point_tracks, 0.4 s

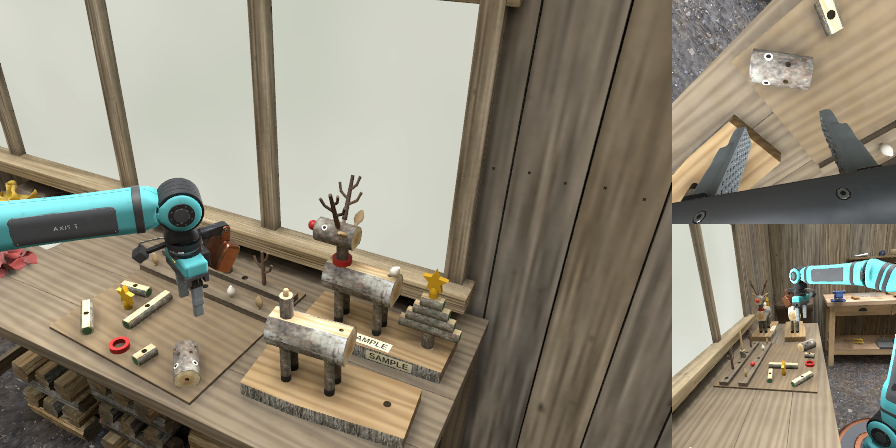R -301 159 1178, -3 87 49, -58 -41 70, 66. Base. Camera 930, 1 -86 -50
0: (184.0, 250.4, 1.119)
1: (198.5, 310.1, 1.148)
2: (181.9, 289.2, 1.208)
base: (0.000, 0.000, 0.000)

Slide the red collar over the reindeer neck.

0: (145.5, 268.1, 1.181)
1: (166.0, 321.4, 1.219)
2: (140.6, 306.1, 1.262)
